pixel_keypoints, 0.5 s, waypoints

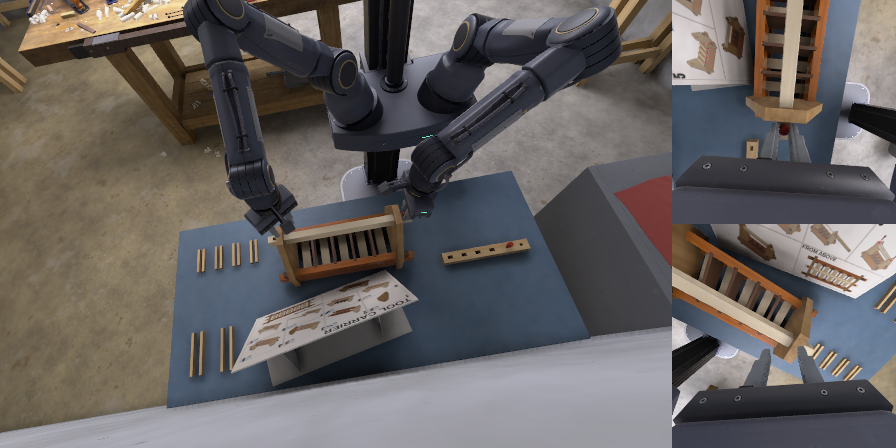R -137 7 792, 10 41 90, -72 66 -22, 38. L 186 -30 814, -3 43 90, -15 -89 43, 13. Base. Camera 947, -10 -41 -90

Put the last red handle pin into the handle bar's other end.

R432470500454492500437514500 L582445500567467506572496494 B500500500
